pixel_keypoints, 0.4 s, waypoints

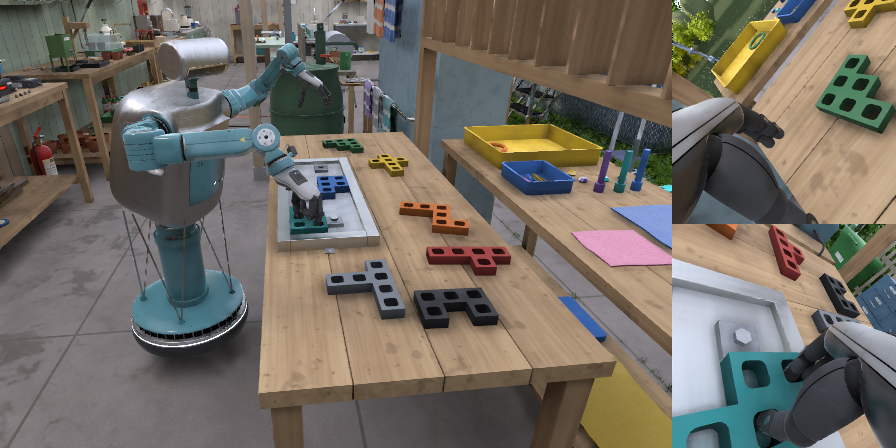R -70 -4 1126, 3 88 47, 78 28 -57, 15, tips 15 27 124, 15 70 125, 6 44 63. L -91 -491 1878, 1 90 44, -99 -5 11, 96, tips 15 12 123, 21 -106 124, 4 -106 125. Base. Camera 1380, -1 -90 -44

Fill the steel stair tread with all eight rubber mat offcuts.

R468431501468496498474499505t501520494i502481494m500500500 L476276500i498500500m500520497 B500500500
